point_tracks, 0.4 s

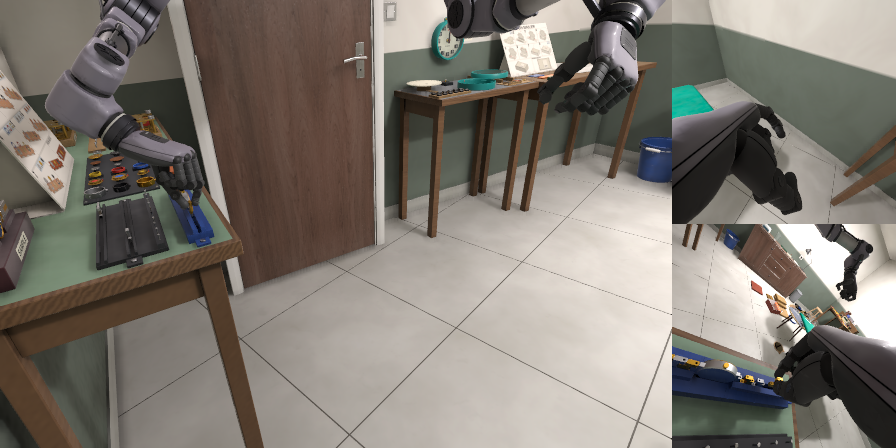R -265 -42 708, 20 91 35, 97 -23 3, 0, tips 15 39 124, 21 56 125, 5 43 72, -11 40 64, -27 37 58. L 311 -166 574, -58 68 45, 3 -53 85, 32, tips 15 -14 109, 24 -79 111, 5 -43 74, -11 -40 66, -27 -38 59. Base. Camera 1197, -6 -88 -47
0: (163.6, 133.2, 0.666)
1: (181.8, 201.0, 0.708)
2: (192.8, 198.5, 0.709)
3: (0.015, 0.039, 0.124)
4: (0.021, 0.056, 0.125)
5: (0.005, 0.043, 0.072)
6: (-0.011, 0.040, 0.064)
7: (-0.027, 0.037, 0.058)
10: (624.4, 34.7, 0.521)
11: (541.8, 103.5, 0.596)
12: (557.2, 113.8, 0.552)
13: (0.015, -0.014, 0.109)
14: (0.024, -0.079, 0.111)
15: (0.005, -0.043, 0.074)
16: (-0.011, -0.040, 0.066)
17: (-0.027, -0.038, 0.059)
base: (0.000, 0.000, 0.000)

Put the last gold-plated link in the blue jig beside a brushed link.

0: (158.5, 139.2, 0.669)
1: (182.1, 205.3, 0.713)
2: (192.8, 202.0, 0.713)
3: (0.016, 0.041, 0.124)
4: (0.021, 0.055, 0.126)
6: (-0.011, 0.040, 0.065)
7: (-0.027, 0.037, 0.059)
10: (624.5, 34.7, 0.521)
11: (541.8, 103.4, 0.597)
12: (557.3, 113.8, 0.552)
14: (0.023, -0.079, 0.110)
